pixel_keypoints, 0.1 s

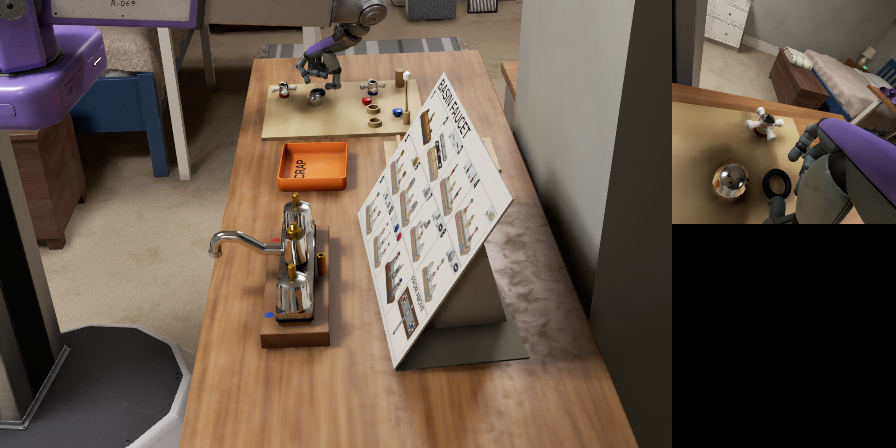R -41 -313 2015, -6 91 41, -81 -28 51, 23, tips 16 19 106, 16 78 105, 6 36 87, -8 32 78, -18 32 71. Camera 824, -4 -85 -53

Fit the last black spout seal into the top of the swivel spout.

R484229505t500500500m500500500r500500500l500500501
